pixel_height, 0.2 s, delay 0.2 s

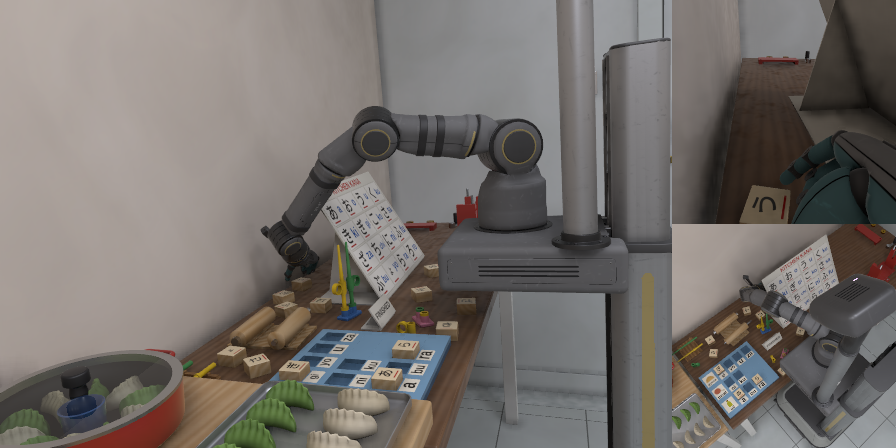R -134 359 1342, -40 75 53, 79 0 61, 34, tips 13 8 105, 13 73 106, 6 37 62. Base. Camera 404, -2 18 98, 99 10 0

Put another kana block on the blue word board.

R301279024500500500492t500506500i500493500m499500500 B500500500
